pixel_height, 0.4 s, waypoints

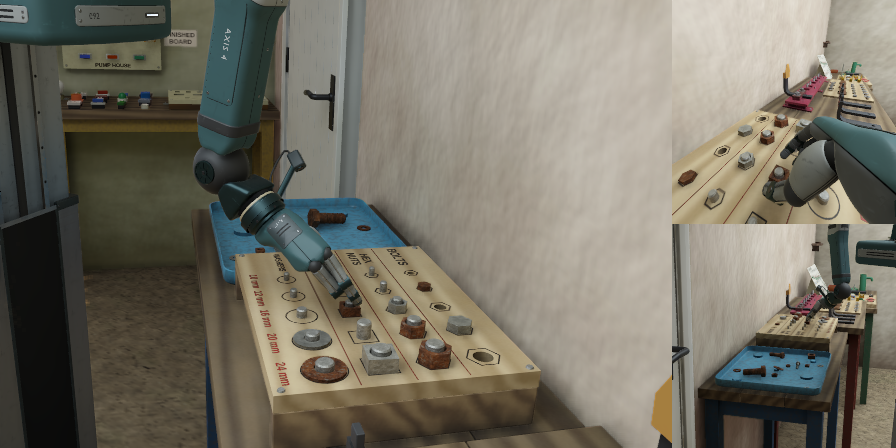R 31 376 840, 61 76 23, 34 0 -94, 25, tips 15 20 125, 15 75 125, 6 43 74. Base. Camera 486, 1 32 95, 100 -5 0

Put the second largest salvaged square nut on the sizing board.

R318255121475456522499t500500500i500499500m500500500 B500500500
